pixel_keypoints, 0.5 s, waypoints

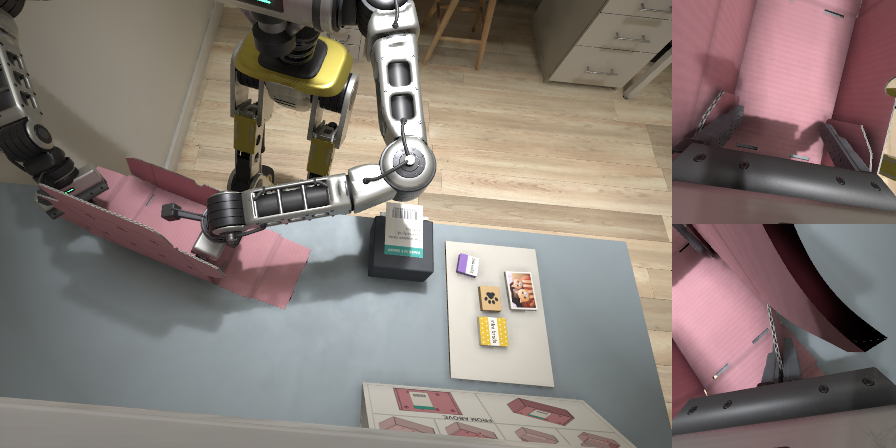R -479 6 784, 29 72 63, -78 56 -28, 2. L -259 32 779, -42 23 88, 34 -86 39, 107. Base. Camera 1586, 5 -39 -92

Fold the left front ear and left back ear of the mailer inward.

R232437510277500509270507511 L342464426373467443344543445 B500500500
